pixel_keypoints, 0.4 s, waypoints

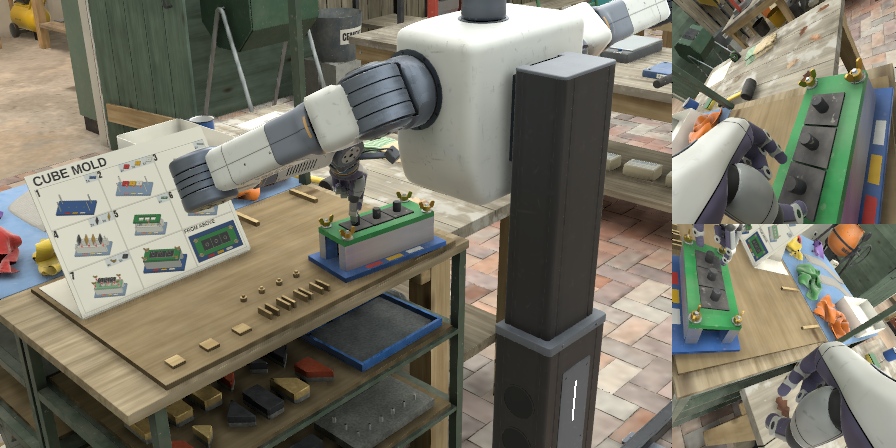R 311 -191 1995, 4 91 41, -99 -1 12, 11, tips 15 29 125, 15 66 126, 7 44 74, -10 40 66, -21 39 60. L 43 -28 1836, 1 89 45, -17 45 -88, 29, tips 15 -17 125, 15 -77 125, 6 -43 74, -10 -40 66, -22 -39 59. Base. Camera 861, -4 -91 -41

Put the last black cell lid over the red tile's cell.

R634301500t500499500i500500500m500500499r500500500l500500500 L513362455511453454516437459t500500500i500499500m500500500r500500500l500500500 B500500500
